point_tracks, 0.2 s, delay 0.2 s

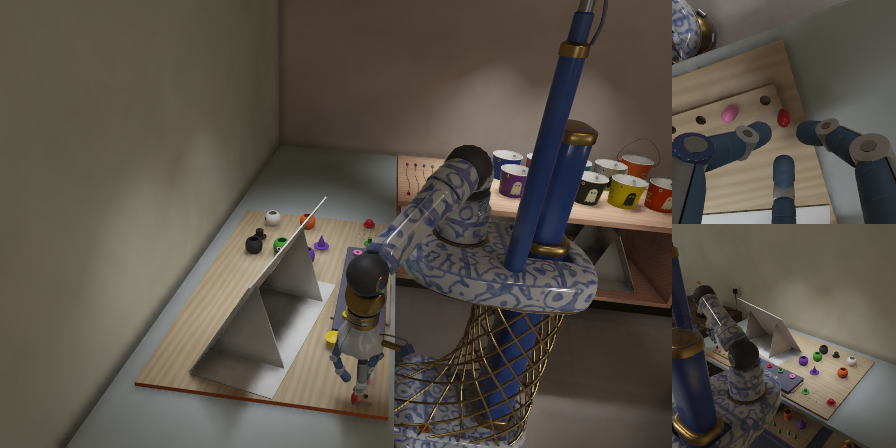R 41 309 928, -5 88 47, -82 23 -53, 24, tips 0 -20 146, 18 10 147, -17 10 147. Base. Camera 787, 6 -88 -47
0: (360.2, 331.9, 0.871)
1: (364.0, 373.8, 0.939)
2: (346.6, 382.8, 0.916)
3: (0.000, -0.020, 0.146)
4: (0.018, 0.010, 0.147)
5: (-0.017, 0.010, 0.147)
base: (0.000, 0.000, 0.000)

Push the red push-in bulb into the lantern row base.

0: (359.4, 338.4, 0.880)
1: (363.1, 379.6, 0.948)
2: (345.9, 388.6, 0.925)
4: (0.017, 0.009, 0.147)
5: (-0.017, 0.010, 0.146)
